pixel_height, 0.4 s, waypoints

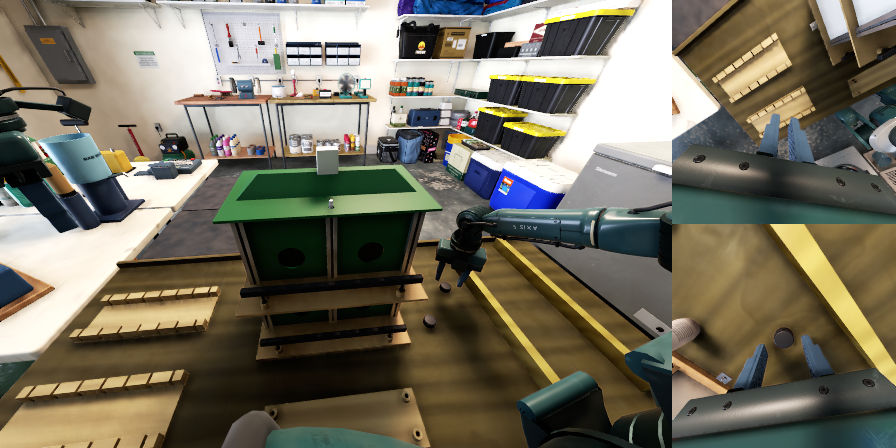R 331 510 441, 0 100 0, 91 0 -41, 48. L -394 182 266, 1 100 0, 79 0 -62, 14. Base. Head -18 35. Camera 561, 0 58 81, 100 0 0

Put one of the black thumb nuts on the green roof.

R444286015 L062219380 B500500500 E500500
